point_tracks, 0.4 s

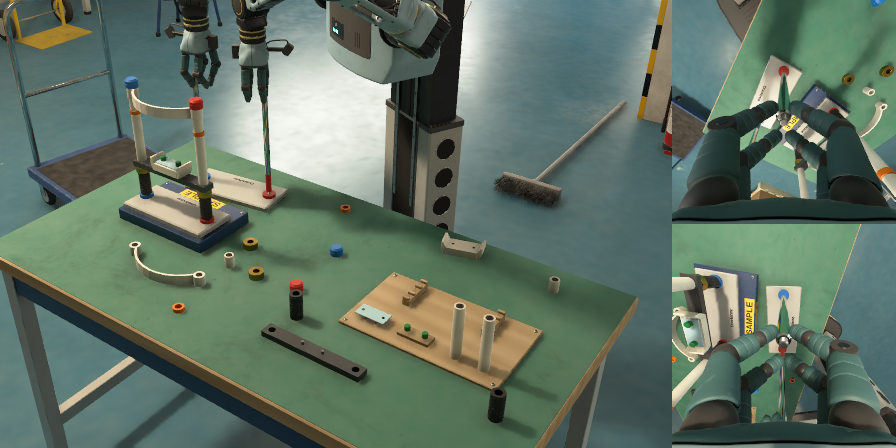R -327 -346 2012, 0 85 53, 44 -47 76, 9, tips 19 -13 130, 19 13 131, -19 8 128, -19 -7 128. L -187 -302 1939, 0 85 52, -2 52 -85, 10, tips 19 12 131, 19 -14 130, -19 -9 129, -19 9 130. Base. Camera 1787, 0 -85 -52
0: (196.3, 32.7, 1.949)
1: (197.3, 82.7, 2.001)
2: (204.1, 78.6, 2.023)
3: (0.019, -0.013, 0.130)
4: (0.019, 0.013, 0.131)
5: (-0.019, 0.008, 0.128)
6: (-0.019, -0.007, 0.128)
10: (252.4, 44.9, 1.876)
11: (254.6, 96.8, 1.926)
12: (255.9, 91.8, 1.952)
13: (0.019, 0.012, 0.131)
14: (0.019, -0.014, 0.130)
15: (-0.019, -0.009, 0.129)
16: (-0.019, 0.009, 0.130)
base: (0.000, 0.000, 0.000)

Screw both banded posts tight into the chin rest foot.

0: (189.8, 34.2, 1.940)
1: (190.2, 82.5, 2.002)
2: (198.5, 81.9, 2.005)
3: (0.019, 0.000, 0.125)
4: (0.019, -0.007, 0.121)
5: (-0.019, -0.004, 0.123)
6: (-0.019, 0.004, 0.123)
10: (256.3, 42.8, 1.888)
11: (255.6, 92.9, 1.946)
12: (262.8, 90.9, 1.956)
13: (0.019, 0.004, 0.127)
14: (0.019, -0.003, 0.126)
15: (-0.019, -0.001, 0.126)
16: (-0.019, 0.001, 0.126)
